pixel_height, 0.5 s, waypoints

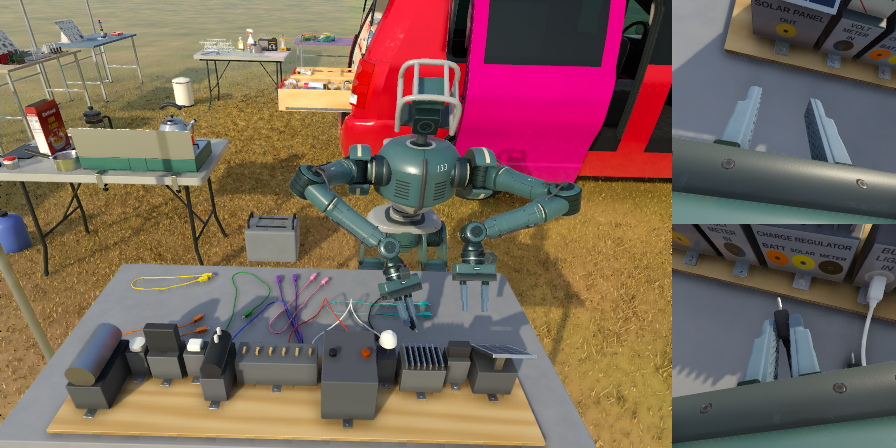R 221 806 813, 29 75 -59, -90 0 -44, 12. L 402 777 840, -1 76 -65, -100 0 2, 42. Base. Camera 894, 1 52 85, 100 -2 0

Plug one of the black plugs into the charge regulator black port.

R409257272488461490488 L480303121500492500500 B500500500
